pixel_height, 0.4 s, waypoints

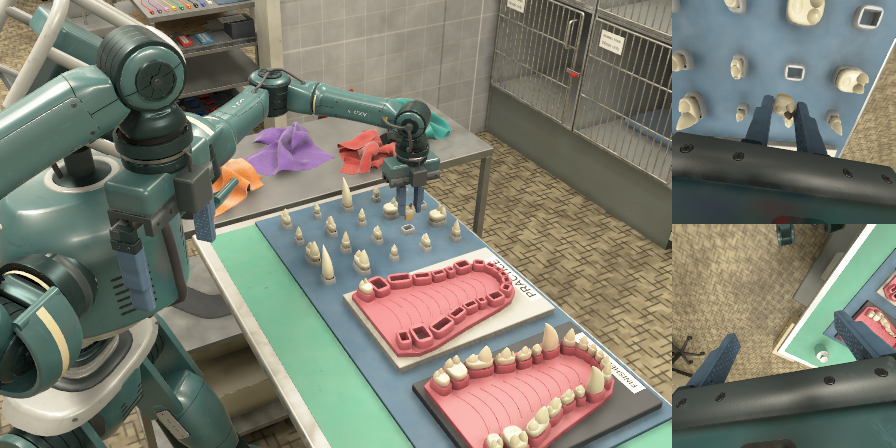R -169 433 565, 0 100 0, 35 0 94, 110. L 148 820 1254, 1 100 0, 94 -1 33, 26. Base. Camera 910, -1 57 82, 100 1 0

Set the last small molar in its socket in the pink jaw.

R175262477 L408236096500563500476 B499500500
